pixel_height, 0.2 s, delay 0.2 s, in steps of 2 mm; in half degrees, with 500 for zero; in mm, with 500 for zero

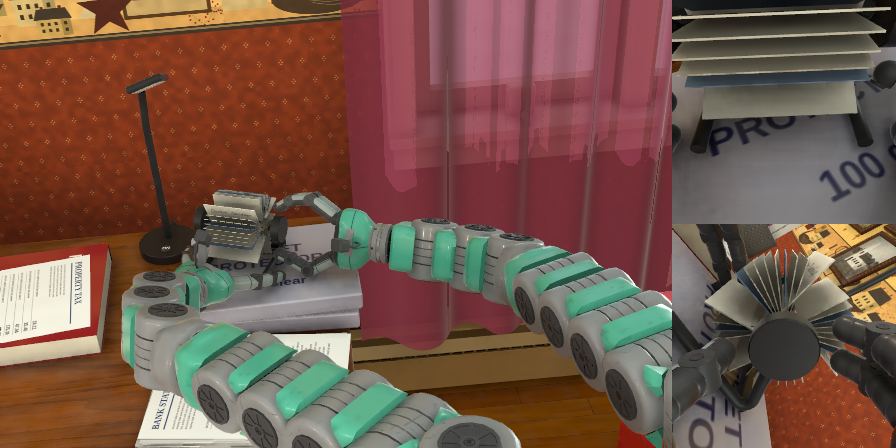R -140 826 1243, -95 0 32, 13 -91 38, 58, tips 0 -38 145, 12 37 146, -12 37 146. L -224 875 1222, 30 37 88, 93 8 -35, 126, tips 0 76 145, 12 -72 147, -12 -73 146. Camera 1722, -4 55 83, 100 7 0

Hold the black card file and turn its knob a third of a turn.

R302228451500500500512t500494500i500506500m500506500 L221267434500500500499t500500500i500498499m500499500
